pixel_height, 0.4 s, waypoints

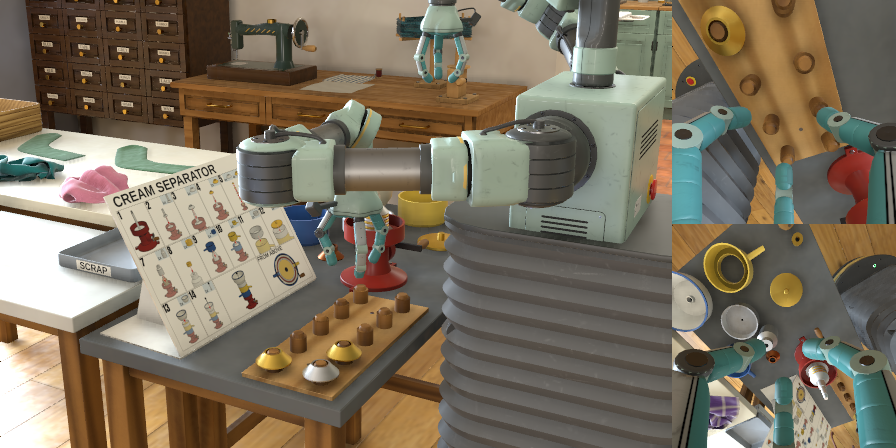R 225 293 1903, 0 100 0, -1 0 -100, 39, tips 0 -28 146, 24 14 146, -24 14 146. L 31 544 1429, 0 100 0, -93 0 36, 67, tips 0 42 147, 36 -21 147, -36 -21 147. Base. Camera 675, 0 32 95, 100 0 0

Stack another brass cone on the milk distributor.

R439074382500500500501t500500500i501500500m500500500 L344334044500500500501i500500500m500500500 B500500500
